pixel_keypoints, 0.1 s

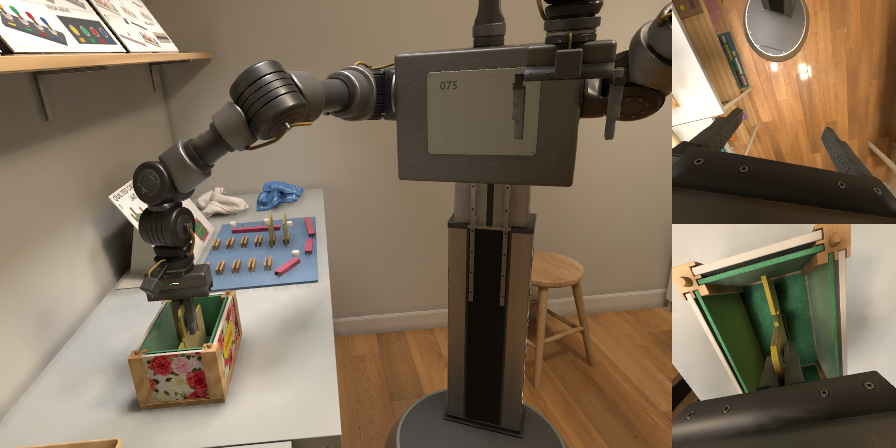R -283 198 920, 7 94 34, -100 8 -2, 4. L 332 -137 703, 8 94 34, 91 8 -41, 110. Base. Camera 576, -8 -94 -34

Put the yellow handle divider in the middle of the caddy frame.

R341568500365650500341654500 L731230500 B500500500
